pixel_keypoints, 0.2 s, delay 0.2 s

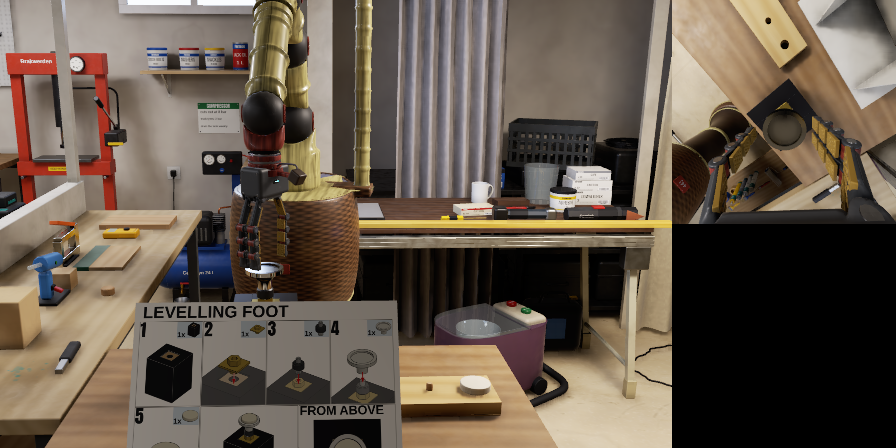R -137 61 1394, 0 97 25, -54 21 -82, 89. Camera 666, 0 -97 -25

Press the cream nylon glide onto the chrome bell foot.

R471457484485538482457557488
